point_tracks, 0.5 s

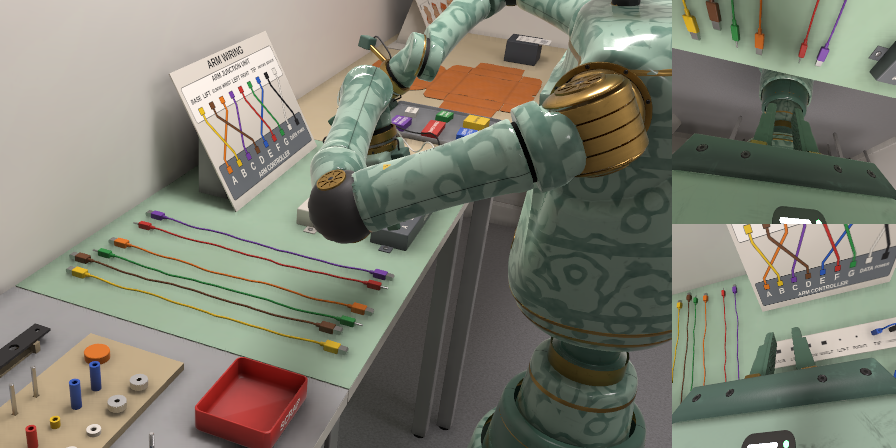R 6 -201 1551, -71 46 53, 37 -40 84, 23. L 98 -9 1312, 26 91 32, 38 -40 83, 23. Base. Camera 729, 7 -89 -45
0: (384.3, 83.4, 1.488)
1: (333.8, 121.3, 1.533)
2: (342.0, 114.9, 1.569)
10: (377.4, 148.1, 1.274)
11: (399.2, 212.5, 1.330)
12: (390.9, 222.9, 1.294)
base: (0.000, 0.000, 0.000)

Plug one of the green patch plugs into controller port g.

0: (384.2, 83.5, 1.488)
1: (333.7, 121.4, 1.534)
2: (341.9, 115.0, 1.570)
10: (377.2, 148.1, 1.274)
11: (399.1, 212.5, 1.330)
12: (390.7, 222.9, 1.295)
base: (0.016, 0.112, -0.002)
